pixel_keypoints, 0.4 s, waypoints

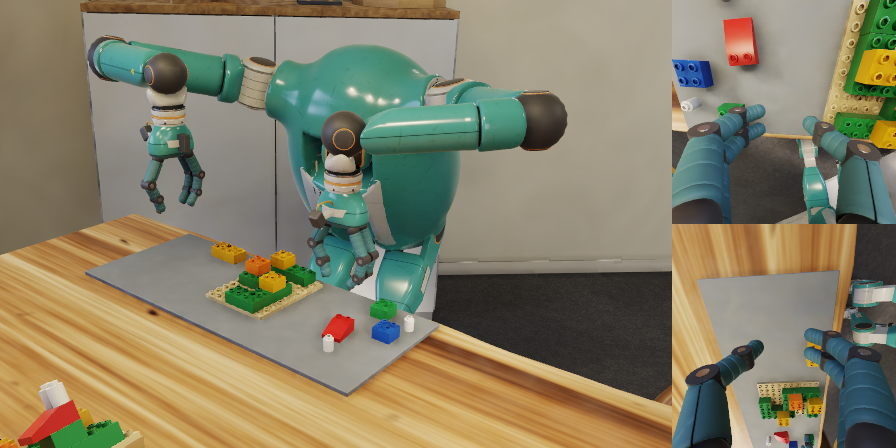R -302 -44 1299, -3 93 36, 61 -27 74, 45, tips 0 -31 145, 12 30 147, -12 30 146. L 8 82 1152, -2 94 35, -80 -22 55, 41, tips 0 30 145, 12 -28 146, -12 -29 146. Base. Camera 552, 3 -93 -36

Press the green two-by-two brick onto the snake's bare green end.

R335370500326470502351459498t500500500i500500500m500500500 L551489473530584476565601473t500500500i500500500m500500500
